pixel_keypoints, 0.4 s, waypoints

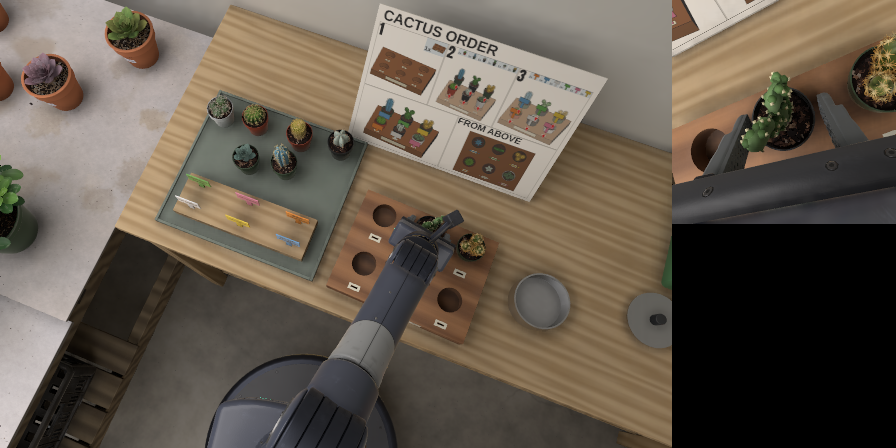R 185 12 1023, 29 -25 92, 86 49 -14, 66. Base. Camera 1048, 0 -27 -96

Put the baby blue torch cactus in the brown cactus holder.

R565553448555507454594538454 B500500500
